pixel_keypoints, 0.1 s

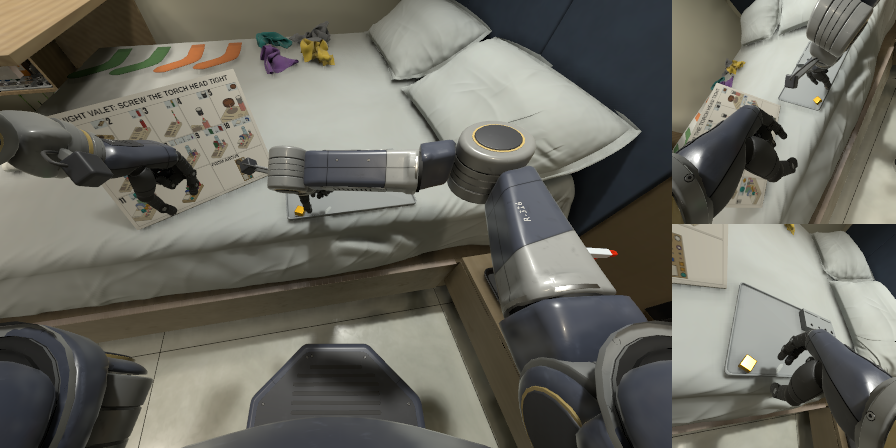R -61 -60 637, 0 58 81, 28 -78 56, 38, tips 15 20 125, 23 73 125, 6 73 125, -10 40 66, -22 39 60. L -274 -45 432, 0 58 81, -42 74 -53, 20, tips 15 -22 124, 15 -72 126, 6 -43 74, -10 -40 66, -22 -39 60. Base. Head 0 54. Camera 756, 0 -58 -81

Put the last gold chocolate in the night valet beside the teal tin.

R458414547459478539468453543t500500500i500500500m500500500r500500500l500500500 L301374500336475497355448503t500500500i500500500m500500499r500500501l500500500
